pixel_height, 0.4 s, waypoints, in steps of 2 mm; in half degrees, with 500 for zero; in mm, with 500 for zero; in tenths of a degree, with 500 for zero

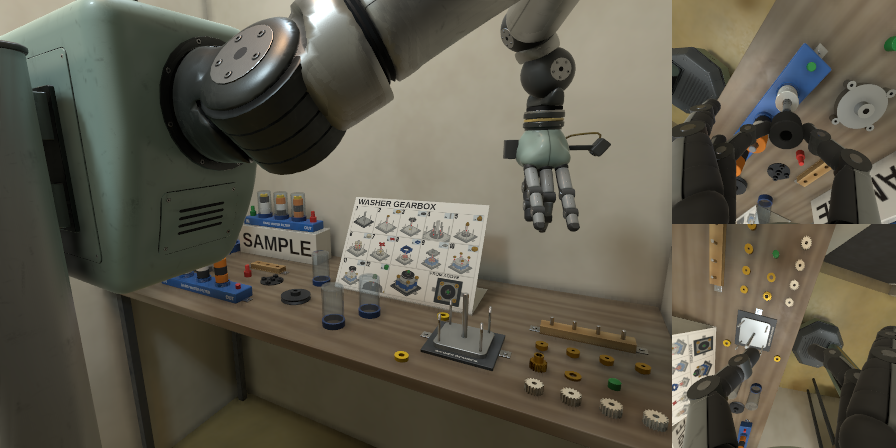R 338 150 652, 0 100 -1, -21 -1 -98, 56, tips 0 -38 145, 23 101 131, 0 35 147, -23 102 129. L -497 313 1213, 0 100 -4, -5 4 100, 31, tips 0 28 145, 23 -78 145, 0 -21 146, -23 -78 145. Base. Camera 1291, -1 22 97, 100 3 0

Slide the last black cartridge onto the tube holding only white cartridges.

R535216570500500500501t500500500i500502499m500500500r500500500 L181239487500500500485t500486496i500500500m500519493r500500500 B500500500
